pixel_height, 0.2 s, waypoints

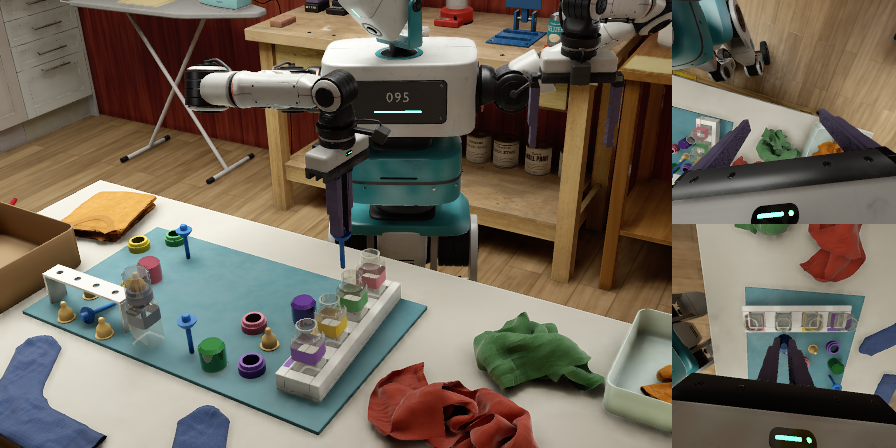R -24 683 1245, -1 100 0, -59 0 -81, 15. L 416 586 1372, 0 100 0, 99 0 -12, 128. Base. Camera 916, -2 48 88, 100 5 0

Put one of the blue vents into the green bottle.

R349227233499499499497 L569138331 B500500500
